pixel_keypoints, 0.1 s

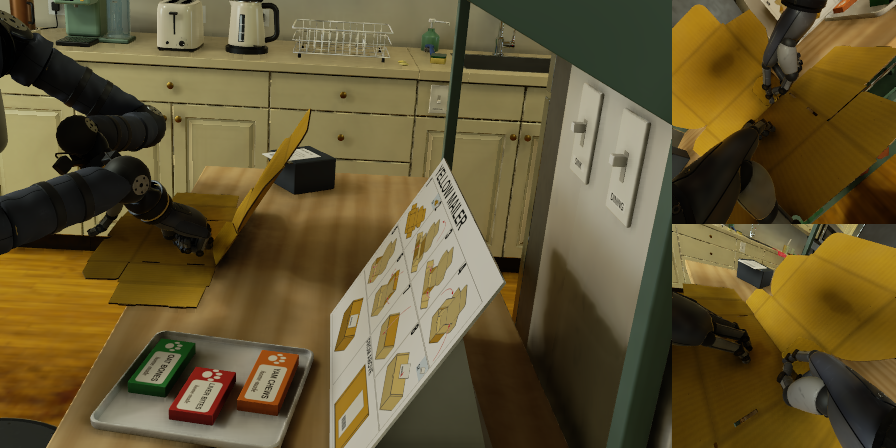R -270 59 1355, -15 81 57, 81 -23 54, 0, tips 33 78 94, 29 109 121, 6 40 64, -10 38 59, -22 37 54. L -374 36 1453, -4 94 35, -99 -8 11, 96, tips 15 36 106, 21 -129 107, 4 -131 108, -13 -131 104, -31 -124 85. Base. Camera 1425, 5 -93 -35

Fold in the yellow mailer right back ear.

R337463480329552481340548481t500500500i499501500m500500500r500500500l500500500 L300445505269528504328542507t501500500i500500500m498526511r500501500l500499499 B500500500
